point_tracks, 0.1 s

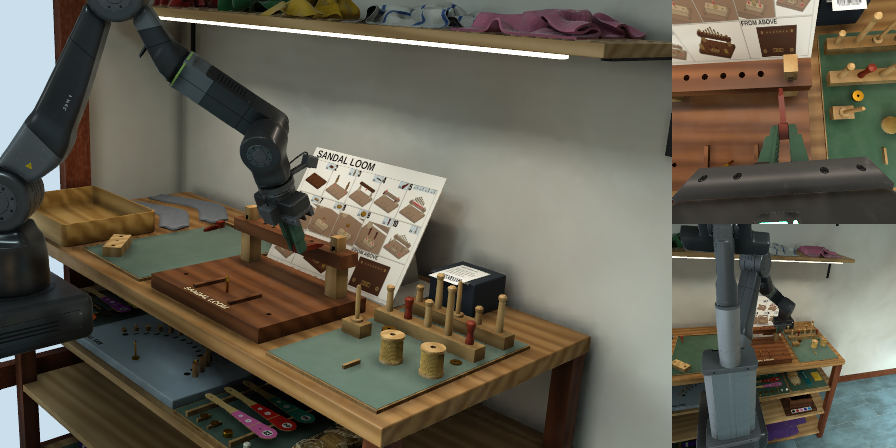R -76 41 1622, 25 81 53, 71 22 -67, 13. Base. Camera 626, 5 -96 -26
0: (278.7, 192.9, 1.559)
1: (290.4, 241.8, 1.633)
2: (301.7, 245.8, 1.611)
base: (0.000, 0.000, 0.000)

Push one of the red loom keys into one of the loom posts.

0: (284.7, 196.0, 1.556)
1: (299.6, 245.6, 1.625)
2: (306.2, 248.1, 1.611)
